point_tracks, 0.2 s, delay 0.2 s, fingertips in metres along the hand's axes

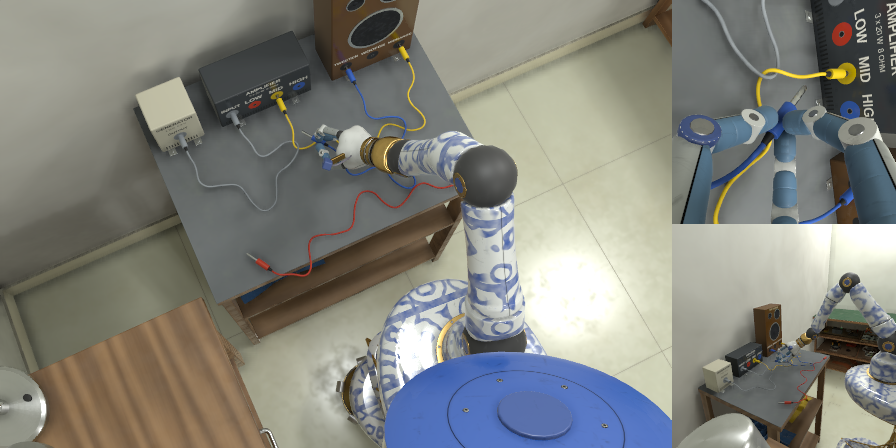R -30 -183 1617, -67 -22 71, 21 -97 -11, 8, tips 0 -14 145, 7 4 143, -11 7 146. Base. Camera 1570, 0 -29 -96
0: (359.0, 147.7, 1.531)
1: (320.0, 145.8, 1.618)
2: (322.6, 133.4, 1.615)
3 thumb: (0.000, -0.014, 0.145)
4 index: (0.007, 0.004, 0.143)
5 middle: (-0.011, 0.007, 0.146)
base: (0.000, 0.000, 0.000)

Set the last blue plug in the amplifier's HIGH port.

0: (342.5, 135.6, 1.549)
1: (313.3, 123.0, 1.643)
2: (317.5, 115.0, 1.640)
3 thumb: (0.000, -0.009, 0.143)
4 index: (0.005, 0.002, 0.142)
5 middle: (-0.005, 0.001, 0.142)
